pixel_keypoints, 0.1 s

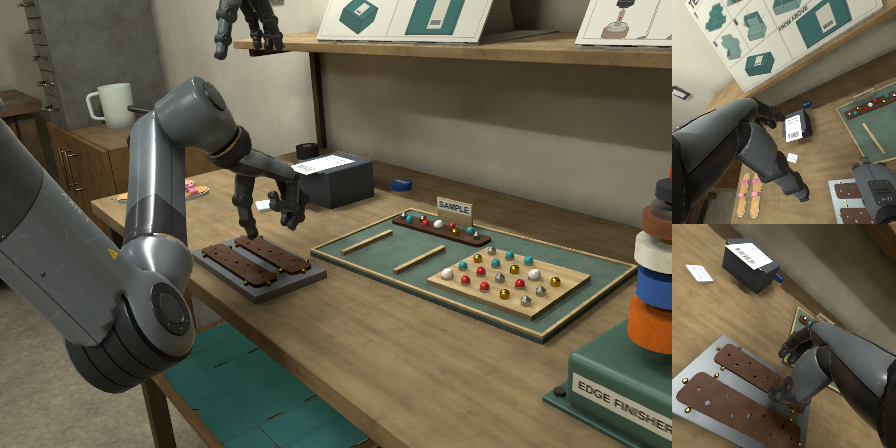R -100 0 955, 6 93 36, 81 -26 53, 46, tips 16 15 124, 26 78 125, 6 78 125, -13 41 63. L -134 -272 954, 8 93 35, -57 33 -75, 96, tips 17 13 122, 29 -106 123, 6 -107 125, -18 -107 121. Camera 392, -8 -93 -35

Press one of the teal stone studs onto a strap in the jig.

R428376495416500494455482496t500500500i500500500m500500501r500499503 L402123500
